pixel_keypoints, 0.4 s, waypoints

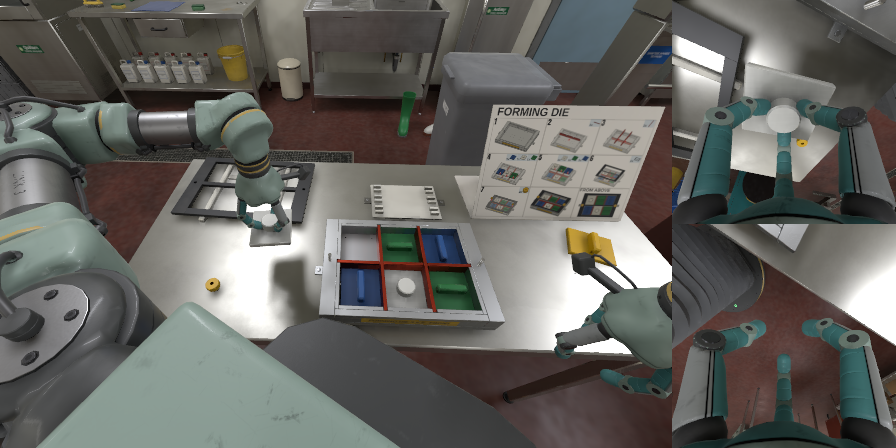R 366 186 392, 0 64 76, 100 4 -3, 48, tips 0 -32 146, 28 16 147, -28 16 147. L -149 -7 612, 0 64 77, 75 50 -42, 34, tips 0 25 145, 22 -13 145, -21 -12 146. Base. Head 31 50. Camera 591, 0 -64 -77

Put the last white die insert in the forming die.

R825645501727689500772691501t500500500i500500500m500500500 L505439506510505508499492501t500483493i479512489m521512489 B500500500 E499500
